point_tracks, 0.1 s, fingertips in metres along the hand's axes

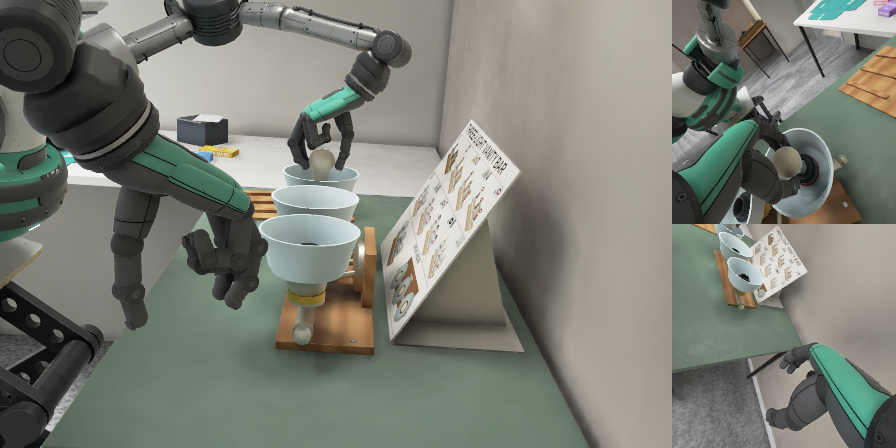R -114 55 548, -5 96 29, 75 -15 64, 62, tips 14 8 124, 23 85 125, 6 85 126, -10 40 66, -22 39 60. L -24 -107 1248, -6 95 30, 100 7 -2, 42, tips 16 -17 124, 24 -74 125, 7 -74 125, -10 -43 56, -22 -41 52. Base. Camera 457, 6 -95 -30
0: (182.0, 138.8, 0.513)
1: (132.8, 309.3, 0.521)
2: (229.2, 285.5, 0.574)
3 thumb: (0.014, 0.008, 0.124)
4 index: (0.023, 0.085, 0.125)
5 middle: (0.006, 0.085, 0.126)
6 ring: (-0.010, 0.040, 0.066)
7 little: (-0.022, 0.039, 0.060)
10: (324.7, 89.9, 1.212)
11: (338.8, 161.7, 1.248)
12: (302.9, 159.3, 1.249)
13 thumb: (0.016, -0.017, 0.124)
14 index: (0.024, -0.074, 0.125)
15 middle: (0.007, -0.074, 0.125)
16 ring: (-0.010, -0.043, 0.056)
17 little: (-0.022, -0.041, 0.052)
base: (0.000, 0.000, 0.000)

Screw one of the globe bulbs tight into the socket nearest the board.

0: (182.4, 138.8, 0.513)
1: (133.0, 309.1, 0.522)
2: (229.5, 285.3, 0.575)
3 thumb: (0.015, 0.008, 0.124)
6 ring: (-0.010, 0.041, 0.065)
7 little: (-0.021, 0.039, 0.060)
10: (324.8, 90.5, 1.214)
11: (337.9, 160.4, 1.263)
12: (302.4, 161.6, 1.236)
13 thumb: (0.016, -0.015, 0.124)
14 index: (0.024, -0.077, 0.125)
15 middle: (0.007, -0.077, 0.125)
16 ring: (-0.010, -0.042, 0.060)
17 little: (-0.021, -0.039, 0.058)
